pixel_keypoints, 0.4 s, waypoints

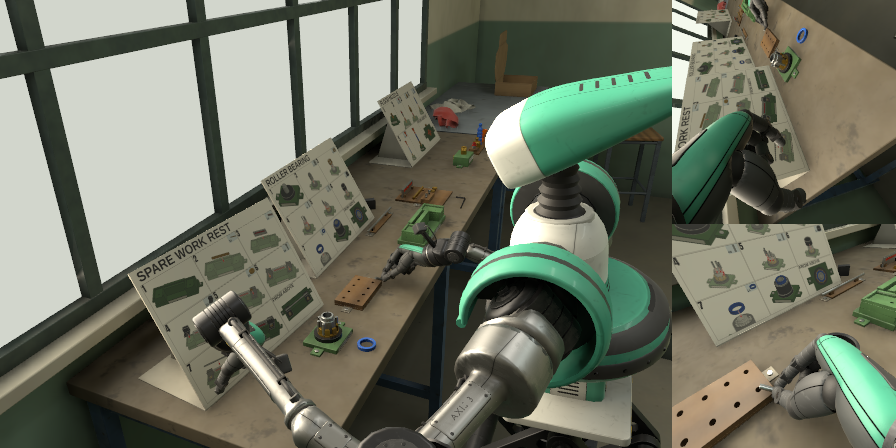R 131 136 1488, -67 70 24, -17 -46 87, 0, tips 16 41 123, 17 52 125, 7 43 70, -10 40 62, -22 40 56. L -175 256 971, -37 78 50, -41 34 -84, 39, tips 15 -10 125, 15 -83 126, 6 -44 74, -10 -40 66, -22 -39 59. Base. Camera 782, -3 -91 -42

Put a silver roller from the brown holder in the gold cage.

R577525497548579500547572500t500501500i500498499m500500499r500501500l500500500 L419649500389735503406709498t500500500i500499500m500500500r500500499l501500499 B500500500
